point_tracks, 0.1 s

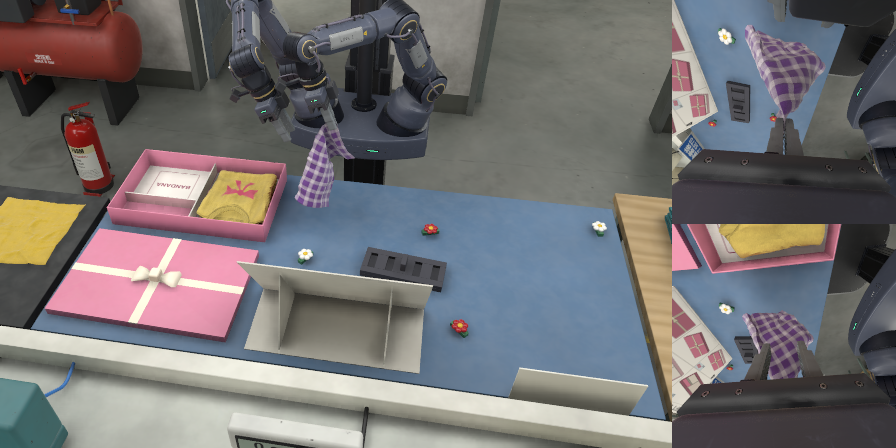R -130 -249 1630, 42 71 57, 17 -68 72, 37. L -10 -262 1579, 33 72 60, 15 -67 72, 2. Base. Camera 1213, 0 -73 -69
0: (265.6, 94.6, 1.562)
1: (284.6, 137.3, 1.610)
2: (289.4, 125.4, 1.651)
10: (315.0, 83.6, 1.507)
11: (331.8, 120.7, 1.587)
12: (330.5, 125.4, 1.571)
base: (0.000, 0.000, 0.000)

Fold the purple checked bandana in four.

0: (261.3, 94.7, 1.560)
1: (277.8, 138.3, 1.610)
2: (282.7, 126.4, 1.652)
10: (313.3, 86.0, 1.510)
11: (330.1, 123.2, 1.589)
12: (329.1, 127.4, 1.575)
